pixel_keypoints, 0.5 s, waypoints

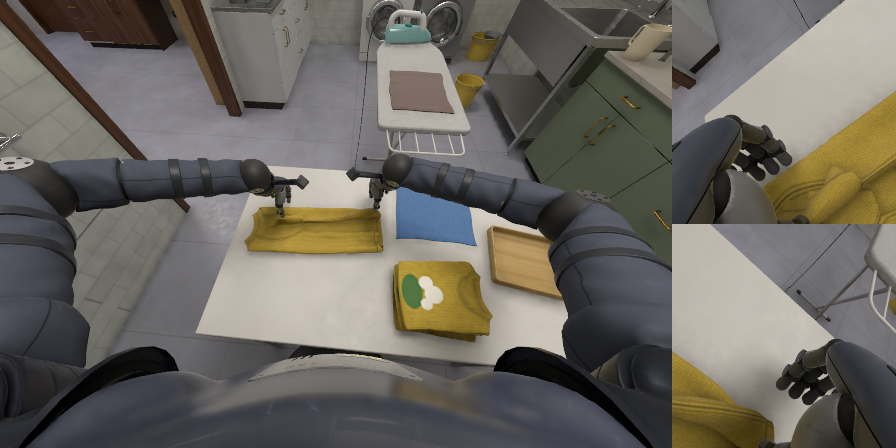R 124 -73 724, -1 66 76, 0 -76 66, 48, tips 14 15 125, 21 78 125, 4 78 125, -13 79 122, -28 81 109. L -162 -55 704, -2 65 76, -5 76 -65, 48, tips 14 -16 124, 21 -78 125, 4 -78 125, -13 -79 122, -28 -81 110. Base. Head 0 57. Camera 631, 0 -54 -84

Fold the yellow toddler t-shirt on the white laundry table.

R542414514538475493535453509t501498500i500502500m500500500r500502500l500500500 L444421516448483494452459511t501501500i500499500m500499500r500500500l500500500 B500500500 E499500
